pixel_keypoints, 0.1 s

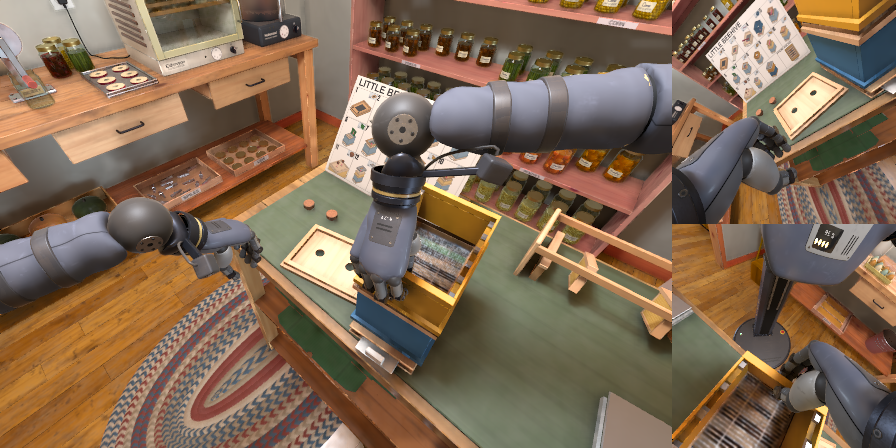R 98 86 451, 30 56 77, -47 79 -39, 6, tips 15 37 124, 19 58 125, 4 58 125, -12 55 121, -28 56 110. L -179 84 595, 0 69 72, -62 57 -54, 24, tips 15 -27 124, 21 -66 125, 4 -66 125, -12 -67 122, -28 -68 109. Base. Camera 1421, 0 -69 -72

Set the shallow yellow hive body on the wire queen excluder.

R551519514567575507562592512t500527488i500485494m500492496r500497499l500500500 L392499500399573502415554497t500500500r500500500l500500500 B500500500
